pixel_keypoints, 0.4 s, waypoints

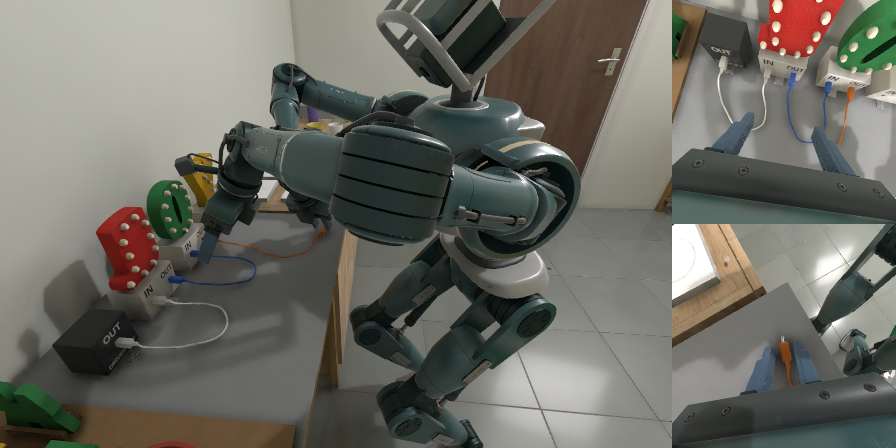R -37 0 867, 23 50 84, 91 18 -36, 27. L -221 32 609, -46 72 52, 13 -52 84, 80. Base. Camera 481, -4 -85 -52

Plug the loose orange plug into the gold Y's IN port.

R472468511 B500500500
